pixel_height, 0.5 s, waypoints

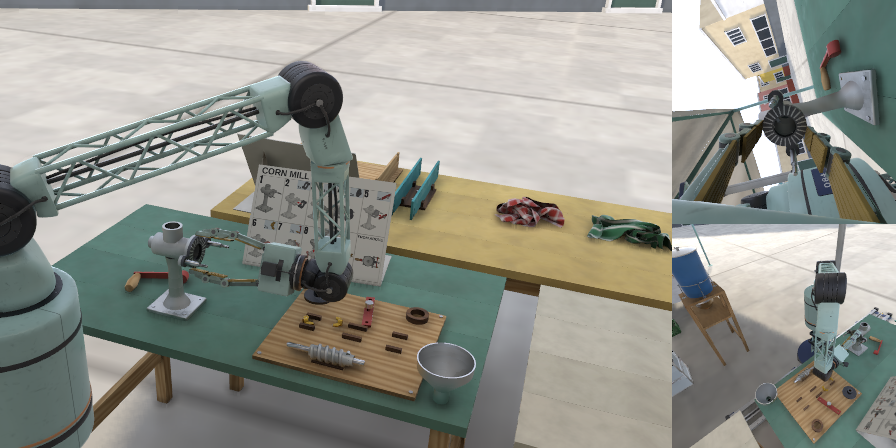R -294 838 1538, -98 -5 21, -13 91 -40, 83. Base. Camera 1010, 2 43 90, 100 -5 0

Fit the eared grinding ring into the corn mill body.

R201253171500499500511 B500500500
